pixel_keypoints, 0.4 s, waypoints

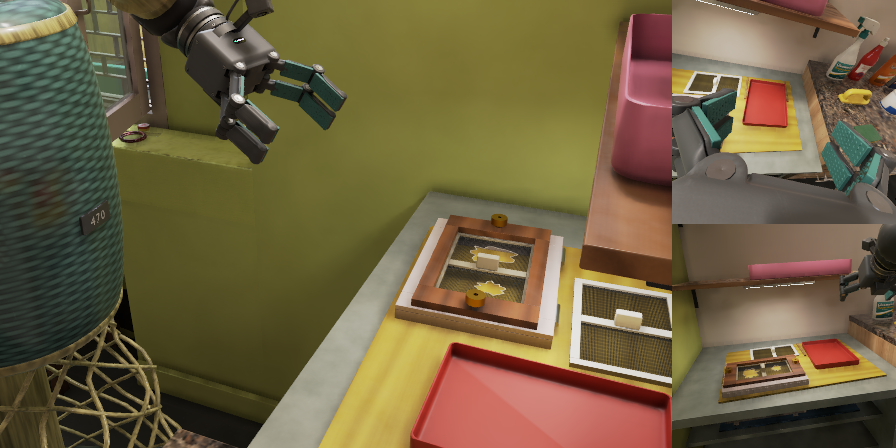R -35 -103 715, 71 68 -18, -57 39 -73, 112. Camera 564, 0 -89 -45

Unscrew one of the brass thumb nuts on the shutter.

R417229601511294628473340629
